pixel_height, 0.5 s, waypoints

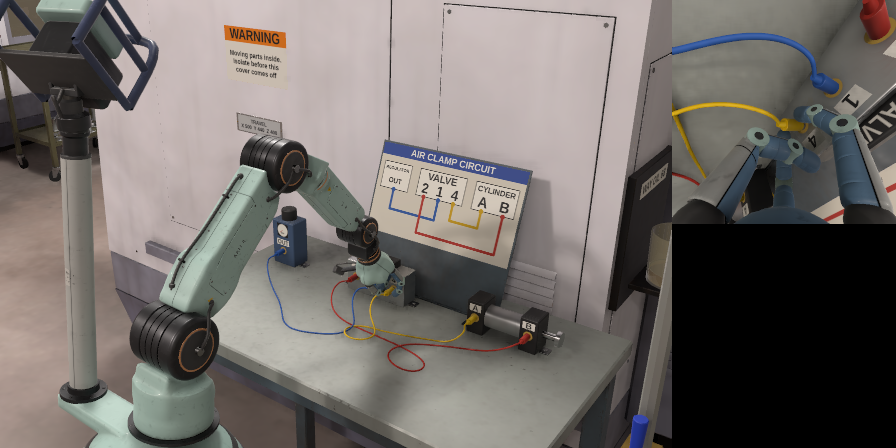R 115 909 1653, 30 88 38, 54 -48 69, 31, tips 0 29 102, 18 11 146, -18 10 147. Base. Camera 958, 0 40 92, 100 1 0

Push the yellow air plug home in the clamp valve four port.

R383295046505500496499t500500499i500499499m499500500 B500500500
